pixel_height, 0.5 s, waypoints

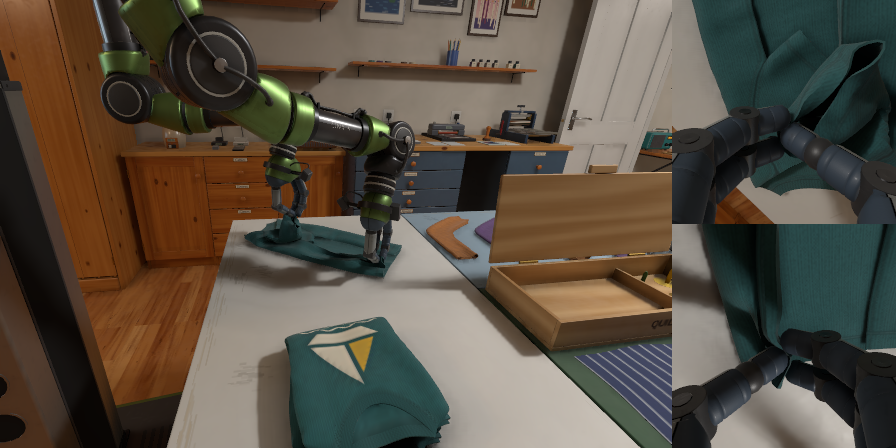R 95 323 629, 9 98 20, 41 -22 88, 0, tips 0 -7 143, 12 6 145, -12 7 145. L -99 283 782, 18 96 21, -63 27 -72, 0, tips 0 7 142, 12 -5 144, -12 -6 145. Base. Camera 362, 1 37 93, 100 -3 0

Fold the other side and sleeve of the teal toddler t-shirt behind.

R376257031501501500500t500508497i500493497m500494498 L296219052500510500500t500492497i500506498m500506498 B500500500
